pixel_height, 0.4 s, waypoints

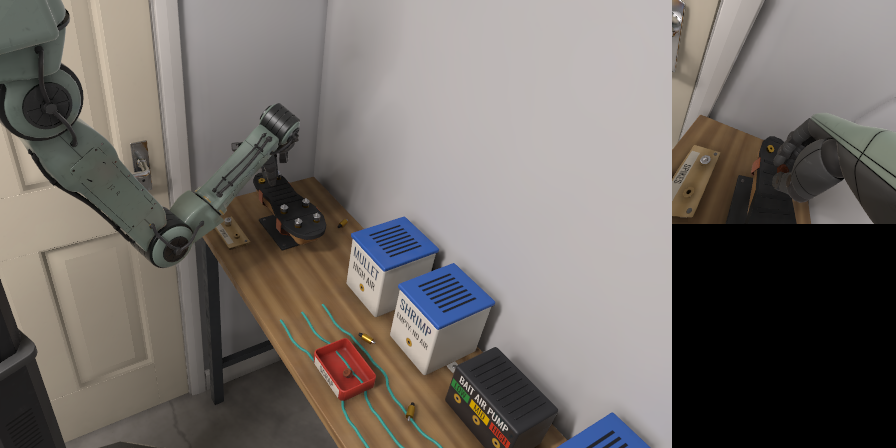R -88 851 1260, 8 100 6, -19 -4 98, 9, tips 19 44 148, 30 70 149, 8 73 150, -13 52 67. Base. Camera 1014, 6 62 79, 100 -9 0

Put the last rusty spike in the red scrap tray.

R285199164517559491491t500514495i499494498m500492497r500500500 B500500500
